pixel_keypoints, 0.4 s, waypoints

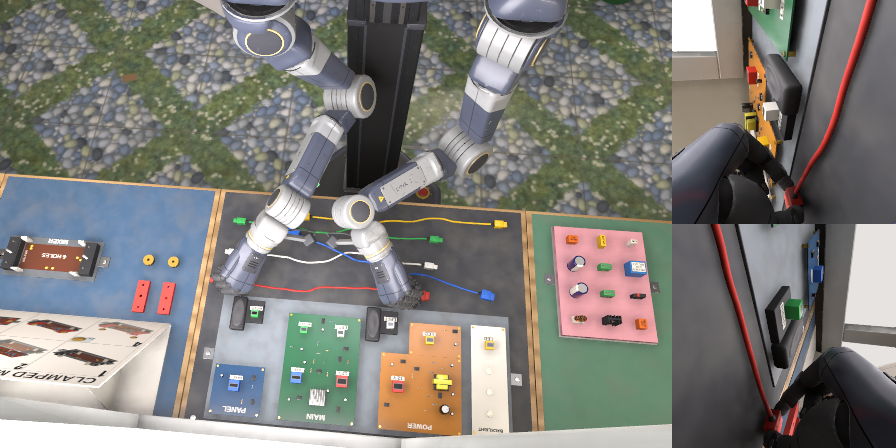R -244 118 1118, -73 20 65, -8 92 -38, 7, tips 15 29 124, 16 59 126, 6 44 69, -10 40 61, -21 39 55. L 168 149 1100, 75 31 58, 9 -92 38, 7, tips 15 -30 124, 16 -59 125, 7 -44 70, -10 -40 62, -21 -39 56. Base. Camera 1092, -1 -38 -92

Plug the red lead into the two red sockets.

R420566483384571484383585486t502517495i502484494m500500496r500501496l500500497 L539579483580594482580609485t502484496i503515494m500500496r500499496l500499497 B500500500
